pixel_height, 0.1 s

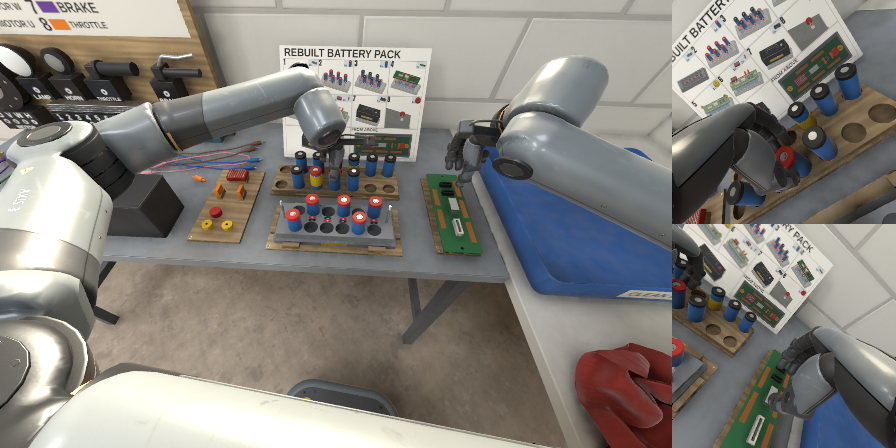R 250 332 400, 1 100 0, 6 0 100, 37, tips 17 20 123, 26 73 125, 6 74 125, -13 40 67. L -2 419 510, 0 100 -1, -6 -1 -100, 37, tips 17 -20 124, 26 -74 125, 6 -73 124, -13 -40 67. Base. Head 9 52. Camera 496, 0 78 62, 100 0 0

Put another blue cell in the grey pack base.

R457171163500500500501t500501500i500500500m500499500r500500500 L334169077500500500487t500491500i499508500m500507501r500500500
